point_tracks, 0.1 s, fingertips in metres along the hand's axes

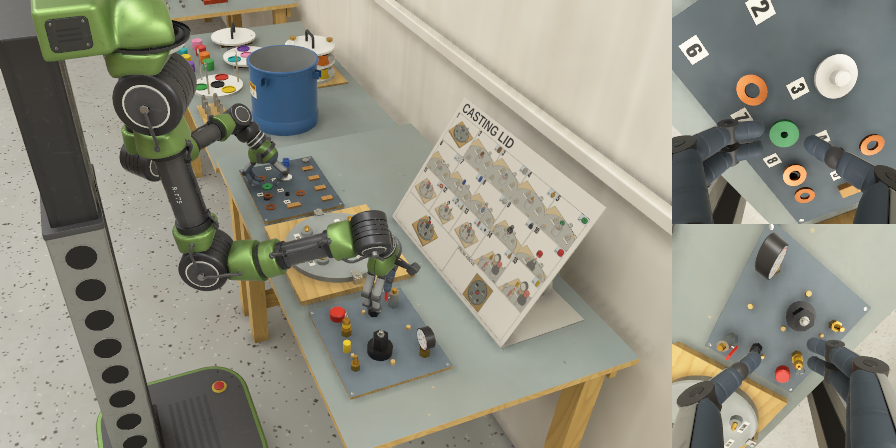R 101 160 1487, -1 80 60, -48 52 -70, 50, tips 0 -34 145, 12 33 147, -12 33 147. L -214 -122 2066, 5 80 60, 98 8 -19, 38, tips 0 28 129, 12 -27 130, -12 -27 130. Base. Camera 1987, 1 -80 -60
0: (382.8, 253.1, 1.414)
1: (386.8, 285.4, 1.511)
2: (373.2, 304.2, 1.462)
3 thumb: (0.000, -0.034, 0.145)
4 index: (0.012, 0.033, 0.147)
5 middle: (-0.012, 0.033, 0.147)
10: (261.8, 150.3, 1.995)
11: (275.2, 184.5, 2.061)
12: (257.1, 183.1, 2.072)
13 thumb: (0.000, 0.028, 0.129)
14 index: (0.012, -0.027, 0.130)
15 middle: (-0.012, -0.027, 0.130)
base: (0.000, 0.000, 0.000)

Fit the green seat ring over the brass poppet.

0: (382.8, 253.1, 1.414)
1: (386.8, 285.3, 1.511)
2: (373.2, 304.2, 1.462)
4 index: (0.012, 0.033, 0.146)
5 middle: (-0.012, 0.033, 0.146)
10: (262.0, 152.4, 1.999)
11: (275.3, 186.6, 2.065)
12: (257.3, 185.2, 2.076)
